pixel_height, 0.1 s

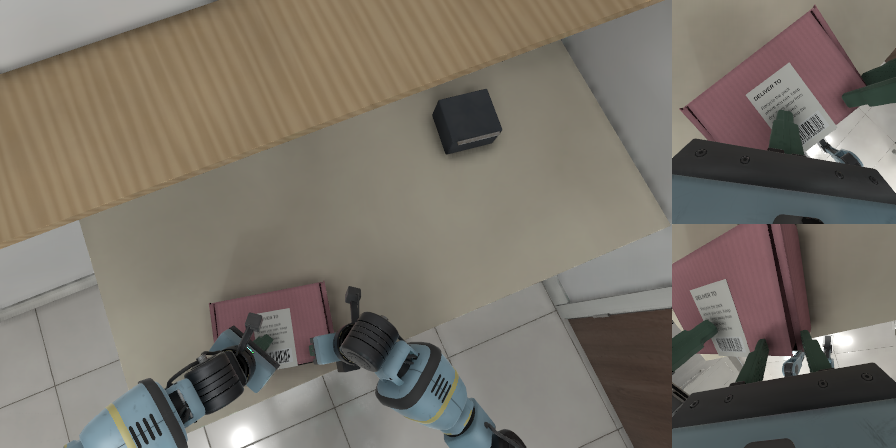R -10 970 -7, -33 94 -5, 92 34 18, 46. L -131 962 3, 24 93 29, 78 0 -63, 0. Base. Camera 1069, 1 97 24, 100 -1 0

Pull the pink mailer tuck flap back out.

R324346097500500500499 L265341103500500500500 B500500500
